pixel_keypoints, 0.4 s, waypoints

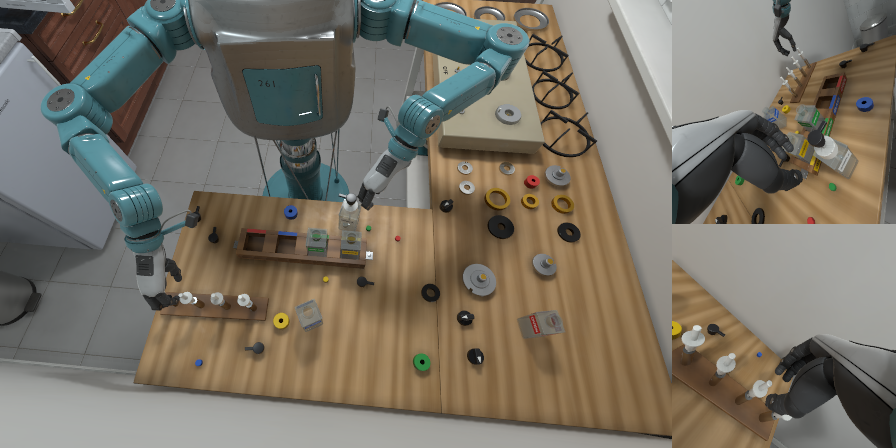R -361 143 733, -1 42 91, -9 90 -42, 30, tips 15 24 124, 24 69 125, 6 69 125. L 91 -69 808, -1 43 90, 62 -70 34, 27, tips 15 -25 125, 24 -67 125, 7 -67 125. Base. Camera 893, 1 -43 -90

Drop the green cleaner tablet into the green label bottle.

R311570500342576502335612498t500500500i500500500m500500500 L547441614545471595536481604t500490498i499504499m500505499
